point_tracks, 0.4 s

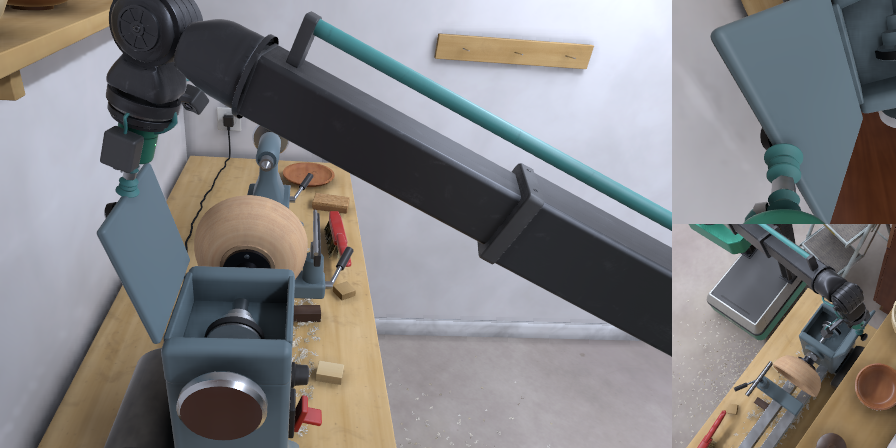R -235 -29 552, -36 81 47, 93 37 7, 40. Camera 744, 8 -86 -51
0: (143.6, 96.9, 0.496)
1: (98.7, 186.7, 0.550)
2: (150.1, 206.8, 0.554)

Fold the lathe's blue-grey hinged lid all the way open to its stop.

0: (141.6, 85.8, 0.493)
1: (97.4, 177.5, 0.547)
2: (148.8, 197.8, 0.551)
